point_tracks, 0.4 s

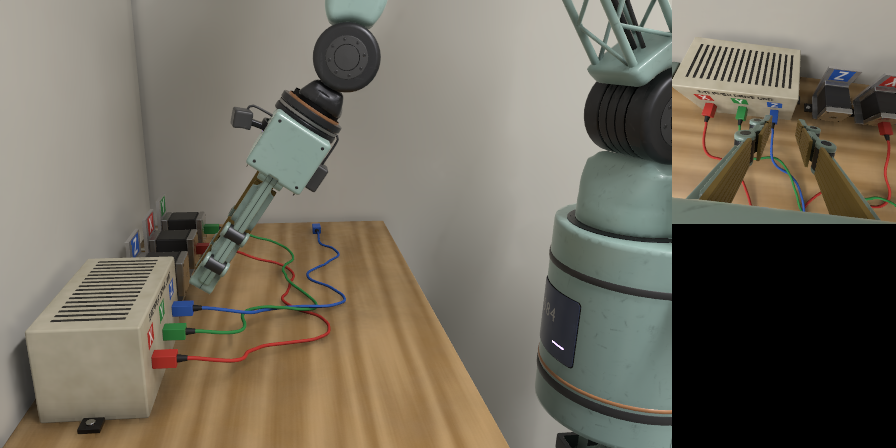R -174 59 838, -56 80 21, -6 -30 95, 45. Base. Camera 413, 0 -95 -30
0: (255.8, 195.5, 0.813)
1: (207.3, 273.7, 0.807)
2: (213.8, 257.0, 0.869)
base: (0.000, 0.000, 0.000)

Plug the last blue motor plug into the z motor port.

0: (285.9, 167.7, 0.868)
1: (237.6, 236.1, 0.883)
2: (253.7, 223.5, 0.943)
